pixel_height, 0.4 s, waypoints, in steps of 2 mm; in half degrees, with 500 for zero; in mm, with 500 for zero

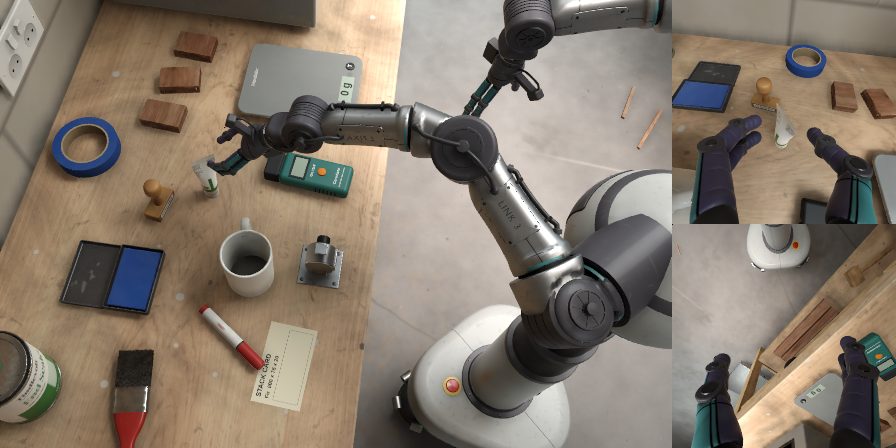R 272 769 590, 0 100 0, -80 0 -60, 83, tips 0 -50 96, 8 49 97, -8 49 97. L -149 827 523, -80 60 9, 11 0 99, 36, tips 0 24 96, 8 -23 97, -8 -23 97. Camera 1848, 3 90 44, 100 -4 0

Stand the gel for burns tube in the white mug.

R492100539 L211156500499500502499t500500500i500500500m500500500
